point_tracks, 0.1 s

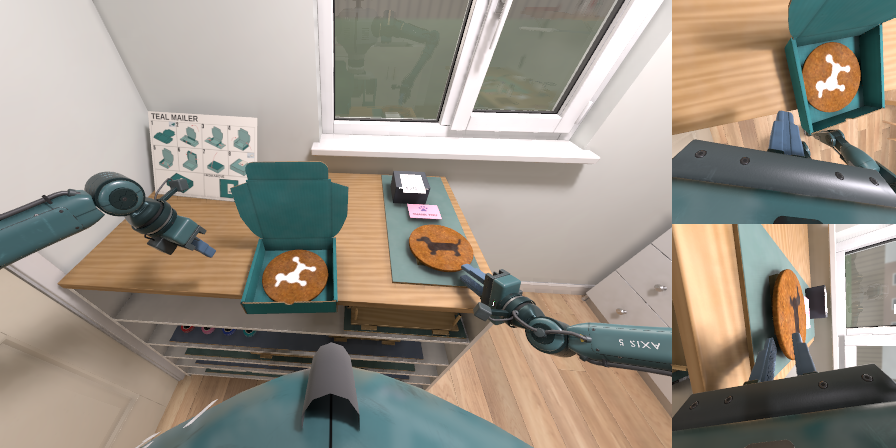R 337 128 627, -26 -36 90, -10 -91 -40, 24. L -292 62 555, 29 53 80, 89 16 -43, 0. Base. Camera 1421, 0 -73 -68
0: (507.4, 303.5, 0.519)
1: (465.0, 279.7, 0.636)
2: (466.8, 265.7, 0.618)
10: (162.1, 222.2, 0.459)
11: (210.0, 251.3, 0.550)
12: (204.2, 249.4, 0.559)
base: (0.000, 0.000, 0.000)

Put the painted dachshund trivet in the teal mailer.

0: (497.5, 297.3, 0.542)
1: (458.4, 275.5, 0.659)
2: (460.0, 261.8, 0.641)
10: (162.0, 222.3, 0.459)
11: (210.0, 251.3, 0.550)
12: (204.2, 249.4, 0.559)
